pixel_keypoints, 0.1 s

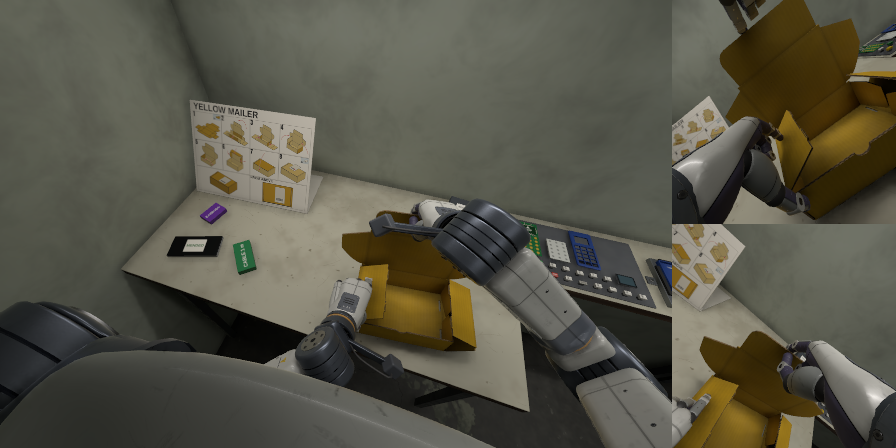R 160 35 501, 1 54 84, 20 -83 52, 0, tips 33 78 95, 29 109 122, 5 40 64, -10 37 58, -22 37 55. L 60 179 601, 17 34 93, -29 92 -28, 64, tips 18 9 123, 16 -95 126, 6 -44 74, -10 -40 66, -21 -39 60. Head 18 52. Camera 1533, 0 -62 -79

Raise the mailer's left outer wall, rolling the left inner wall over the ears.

R603488457582548465582535466t500501500i500499500m500500500r500500500l501500500 L520608502521639503529590500t500500500i500503501m500500500l500500500
